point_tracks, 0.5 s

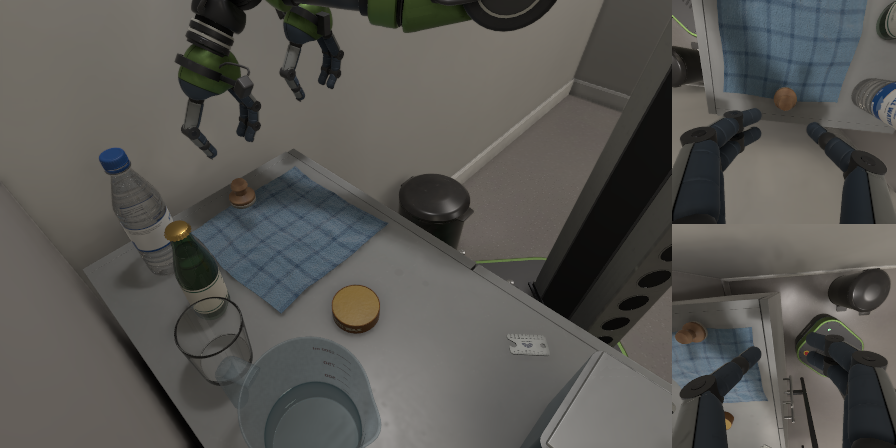R -41 -256 758, 4 69 72, 70 -54 47, 49, tips 0 -34 145, 12 32 147, -12 32 147. L -175 -137 668, 4 69 72, -70 54 -47, 50, tips 0 34 146, 12 -33 147, -12 -33 147. Camera 517, -4 -69 -72
0: (306.6, 15.4, 0.672)
1: (298.6, 91.3, 0.742)
2: (325.8, 77.1, 0.775)
3: (0.000, -0.034, 0.145)
4: (0.012, 0.032, 0.147)
5: (-0.012, 0.032, 0.147)
10: (207.3, 67.3, 0.581)
11: (209.0, 148.2, 0.651)
12: (244.3, 129.1, 0.684)
13: (0.000, 0.034, 0.146)
14: (0.012, -0.033, 0.147)
15: (-0.012, -0.033, 0.147)

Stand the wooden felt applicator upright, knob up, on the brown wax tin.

0: (309.0, 41.5, 0.702)
1: (301.1, 112.0, 0.772)
2: (327.3, 97.5, 0.805)
4: (0.012, 0.033, 0.147)
5: (-0.012, 0.033, 0.147)
10: (215.0, 95.6, 0.612)
11: (215.9, 169.9, 0.682)
12: (249.4, 150.7, 0.715)
